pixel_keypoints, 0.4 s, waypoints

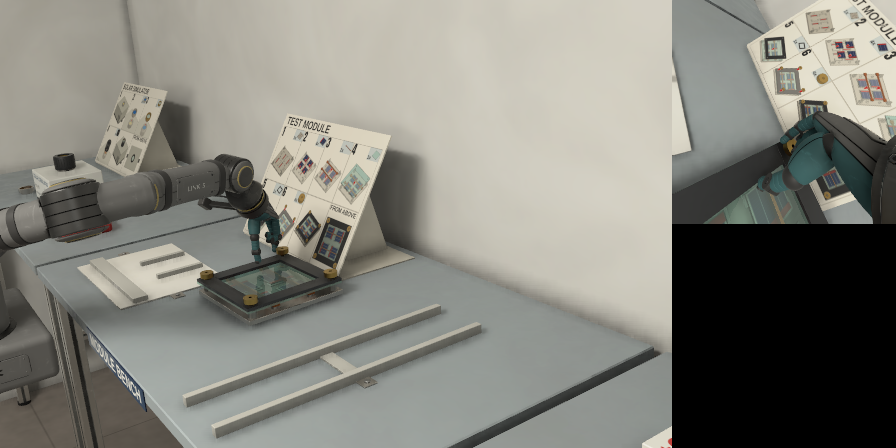R -137 55 1553, 7 95 30, 46 -30 84, 35, tips 13 5 105, 14 69 106, 5 36 62. Base. Camera 565, -8 -95 -30

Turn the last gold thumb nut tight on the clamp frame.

R437454496434547495450533498t500500500i498507499m500500500 B500500500
